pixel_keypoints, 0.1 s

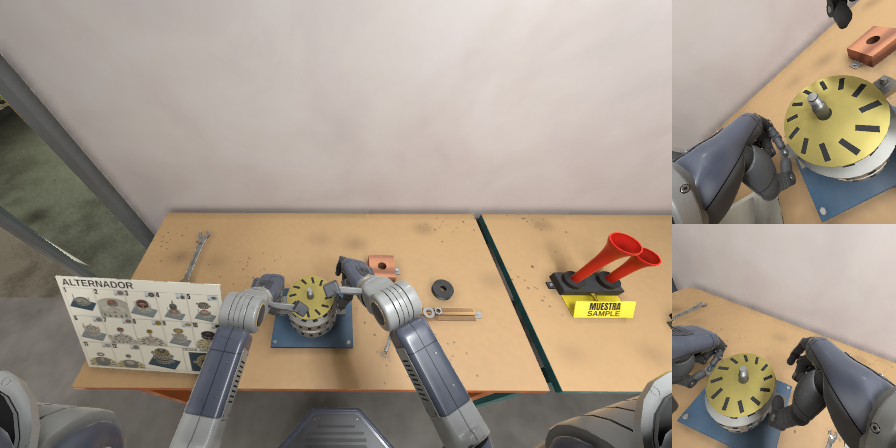R 2 156 668, -40 55 73, -1 -80 60, 33, tips 16 14 110, 15 80 110, 7 43 74, -10 40 66, -21 39 59. L -153 211 729, 0 64 76, -5 76 -64, 5, tips 18 -32 107, 18 -61 108, 7 -43 74, -10 -40 66, -21 -40 59. Base. Head 0 50. Camera 809, 0 -64 -77

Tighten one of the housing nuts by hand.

R522561500t501500500i500500500m500500500r500500500l500500500 L435581501442618504444609497t500495499i501505500m500500500r500500500l500500500 B500500500
